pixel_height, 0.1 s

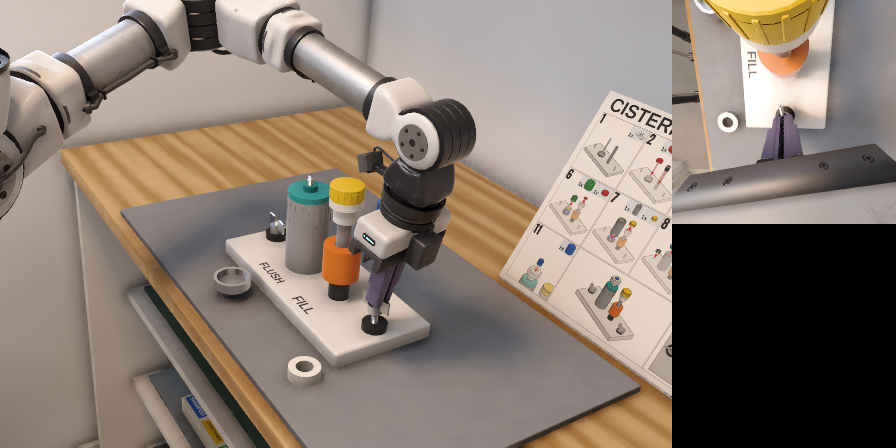R 86 511 793, -15 97 16, 71 -1 70, 3. Base. Camera 595, 3 47 88, 100 -7 0

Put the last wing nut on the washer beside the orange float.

R378295080500500500497 B500500500
